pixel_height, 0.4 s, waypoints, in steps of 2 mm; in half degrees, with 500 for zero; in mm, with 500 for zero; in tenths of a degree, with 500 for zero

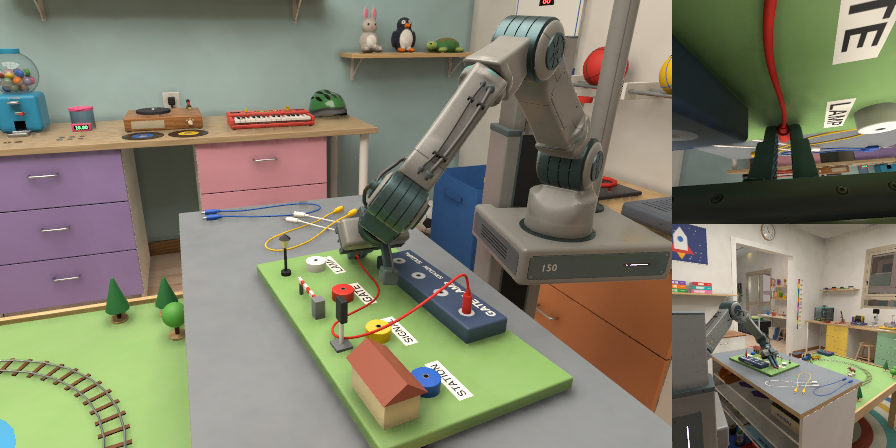R 39 370 798, -22 67 71, -96 0 -29, 12. Base. Camera 1187, 0 37 93, 100 0 0

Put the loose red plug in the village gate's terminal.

R354222441480510540489 B500500500
